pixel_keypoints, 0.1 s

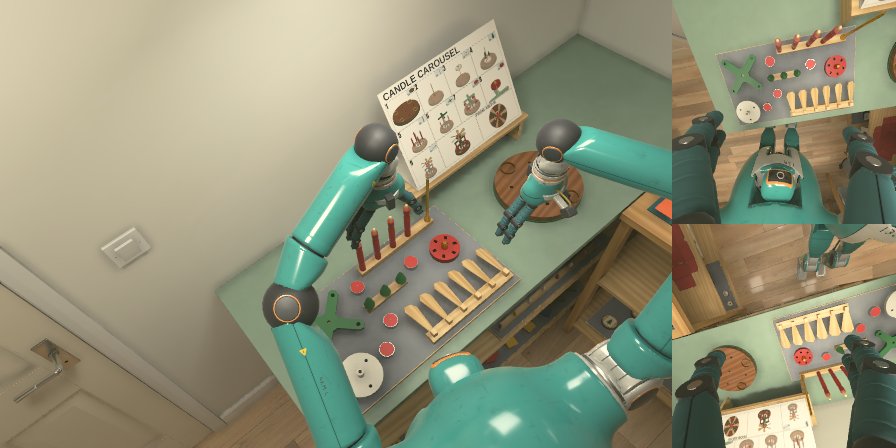R 406 -9 1062, 14 56 82, -90 41 -13, 126, tips 0 -75 146, 12 74 147, -12 74 147. L 99 0 1047, 14 56 82, 90 -41 13, 126, tips 0 75 145, 12 -74 147, -12 -74 147. Base. Camera 1286, -14 -56 -82

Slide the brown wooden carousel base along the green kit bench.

R707437500 L544444500 B509503496
